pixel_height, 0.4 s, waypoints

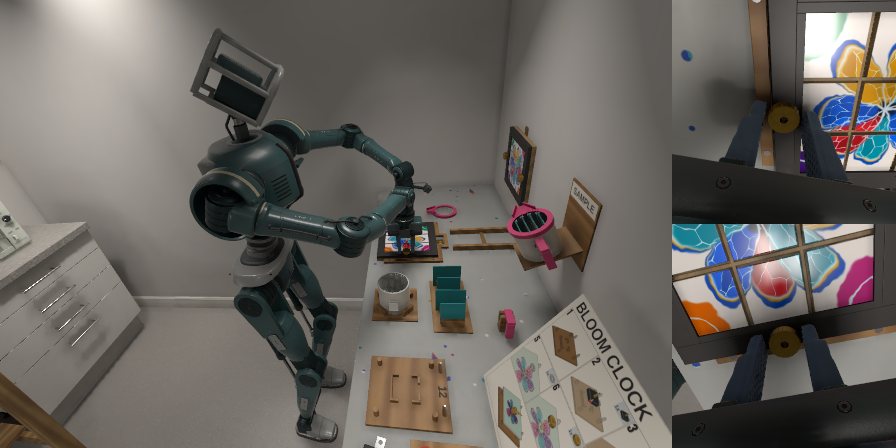R 130 708 928, 0 100 1, 99 0 -16, 33. L 164 707 1115, 0 100 0, -40 0 -92, 33. Base. Camera 751, -9 52 85, 99 16 0

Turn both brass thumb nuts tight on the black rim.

R405248043500397499500 L405219044500397500500 B500500500
